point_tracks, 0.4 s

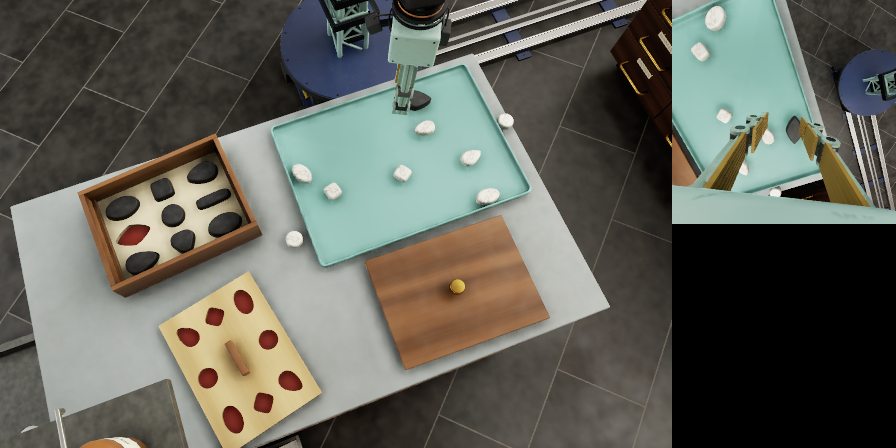R 137 -276 1138, 0 34 94, 13 -93 34, 64. Camera 1083, -2 -33 -94
0: (408.7, 52.8, 1.025)
1: (399.5, 106.9, 1.123)
2: (403.1, 72.4, 1.152)

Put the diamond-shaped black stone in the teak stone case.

0: (426.9, 48.6, 1.053)
1: (419.8, 101.6, 1.153)
2: (418.1, 67.7, 1.180)
